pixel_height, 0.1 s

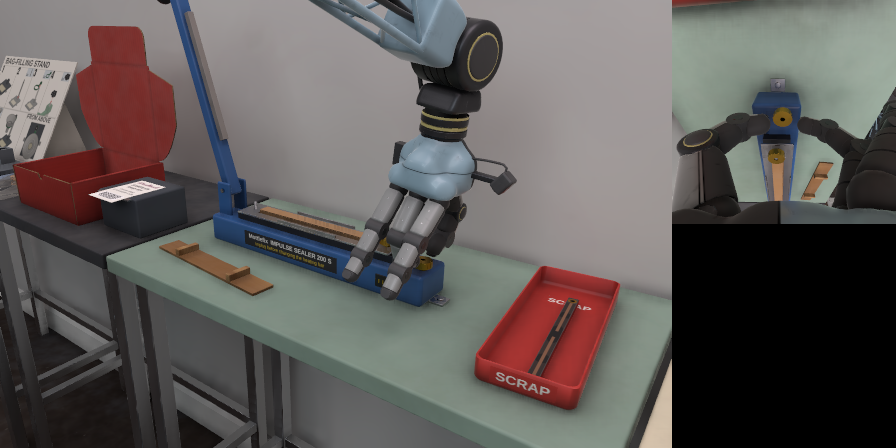R 120 316 714, -8 99 7, -64 0 -77, 33, tips 0 -29 158, 30 124 157, 0 27 160, -30 122 159. Base. Camera 382, 0 35 94, 100 0 0

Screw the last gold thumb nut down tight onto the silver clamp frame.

R421265053500500500501t500500500m500500500r500503497 B500500500
